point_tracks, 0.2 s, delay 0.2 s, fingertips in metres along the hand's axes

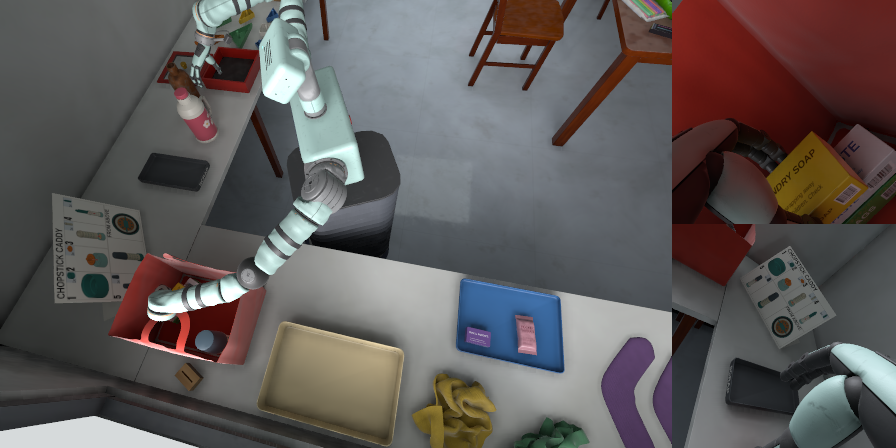R -454 -526 1162, 8 42 91, -71 66 -25, 73, tips 13 -4 105, 18 82 106, 4 82 105. L -564 254 1130, 8 42 91, 84 46 -28, 48, tips 13 -7 104, 18 -67 105, 3 -68 105. Base. Camera 1183, -7 -42 -91
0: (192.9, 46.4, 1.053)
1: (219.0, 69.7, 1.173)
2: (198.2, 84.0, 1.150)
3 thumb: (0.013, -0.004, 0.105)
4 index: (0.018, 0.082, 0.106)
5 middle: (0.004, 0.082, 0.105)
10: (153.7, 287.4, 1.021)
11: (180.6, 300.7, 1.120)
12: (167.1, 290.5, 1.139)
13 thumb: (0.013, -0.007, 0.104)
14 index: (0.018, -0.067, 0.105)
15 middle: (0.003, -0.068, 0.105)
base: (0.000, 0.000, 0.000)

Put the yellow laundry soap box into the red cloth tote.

0: (192.9, 46.4, 1.053)
1: (219.0, 69.7, 1.173)
2: (198.3, 84.0, 1.150)
3 thumb: (0.013, -0.003, 0.105)
10: (153.8, 287.6, 1.021)
11: (180.8, 301.0, 1.120)
12: (167.0, 290.4, 1.140)
13 thumb: (0.013, -0.006, 0.104)
14 index: (0.018, -0.068, 0.105)
15 middle: (0.003, -0.069, 0.105)
